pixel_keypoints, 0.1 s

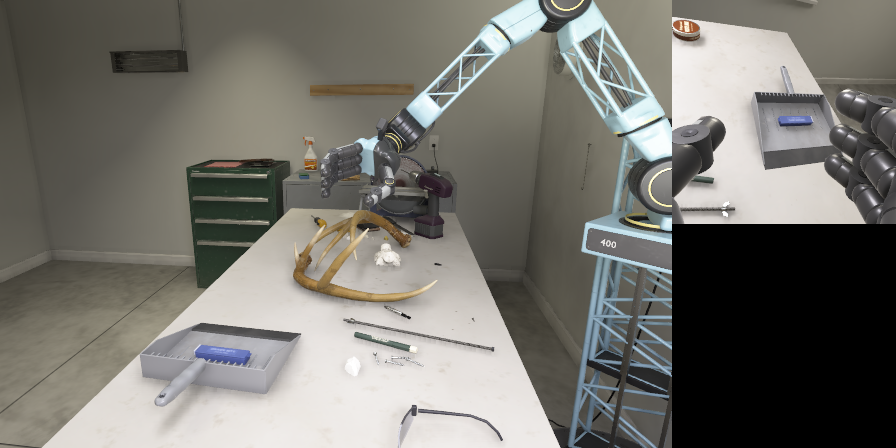R 24 -77 976, -54 58 -60, -84 -38 39, 85, tips 0 -60 176, 30 48 178, 0 48 178, -30 48 178. Camera 493, -1 -96 -27

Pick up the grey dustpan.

R528415457517475462479447456t500511500i500499500m500499500r500499500
